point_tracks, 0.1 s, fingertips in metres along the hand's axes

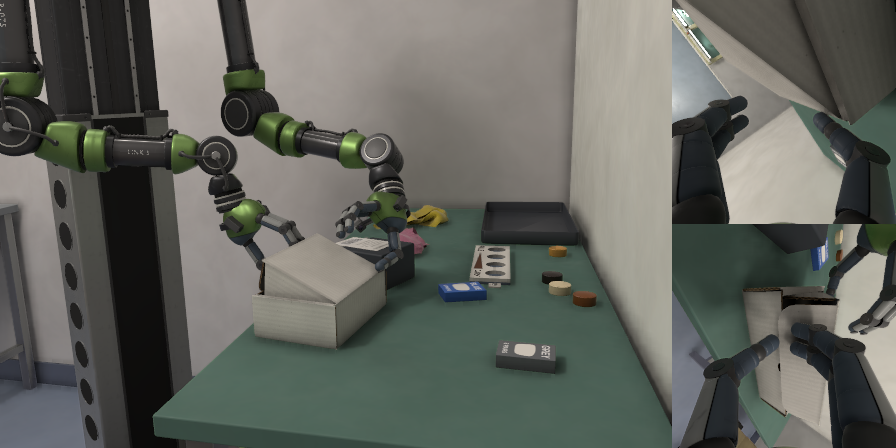R -81 64 1108, 78 60 -14, 53 -77 -36, 12, tips 0 -14 144, 12 16 147, -12 14 146. L 51 43 1058, -40 57 -72, 68 71 18, 72, tips 0 42 145, 12 -47 147, -12 -48 147. Base. Camera 374, -4 -98 -20
0: (241.1, 218.4, 1.125)
1: (286.5, 264.1, 1.113)
2: (295.2, 251.2, 1.102)
3 thumb: (0.000, -0.014, 0.144)
4 index: (0.012, 0.016, 0.147)
5 middle: (-0.012, 0.014, 0.146)
10: (387.1, 209.6, 1.145)
11: (381.7, 265.5, 1.067)
12: (346.5, 228.7, 1.050)
13 thumb: (0.000, 0.042, 0.145)
14 index: (0.012, -0.047, 0.147)
15 middle: (-0.012, -0.048, 0.147)
base: (0.000, 0.000, 0.000)

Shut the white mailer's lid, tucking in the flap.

0: (243.3, 218.2, 1.123)
1: (288.4, 264.8, 1.113)
2: (298.2, 250.1, 1.100)
4 index: (0.012, 0.015, 0.146)
5 middle: (-0.012, 0.024, 0.149)
10: (386.5, 211.1, 1.145)
11: (381.5, 268.7, 1.069)
12: (344.2, 228.6, 1.050)
13 thumb: (0.000, 0.049, 0.146)
14 index: (0.012, -0.048, 0.147)
base: (0.000, 0.000, -0.001)
